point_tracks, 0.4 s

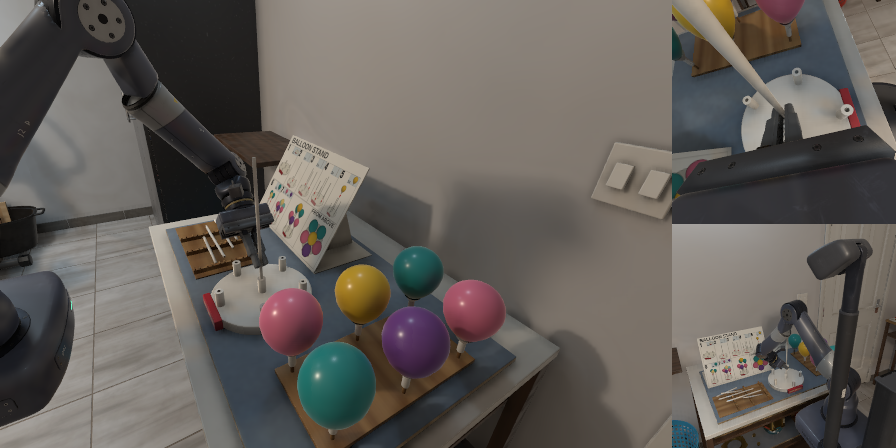R -164 80 690, 38 91 -18, -80 23 -55, 6. Base. Camera 1340, 5 -89 -45
0: (240.6, 210.1, 0.711)
1: (264.5, 258.4, 0.697)
2: (253.5, 261.9, 0.683)
base: (0.000, 0.000, 0.000)

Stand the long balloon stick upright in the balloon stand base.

0: (241.0, 214.2, 0.716)
1: (263.6, 262.6, 0.700)
2: (255.0, 265.4, 0.689)
base: (0.000, 0.000, 0.001)
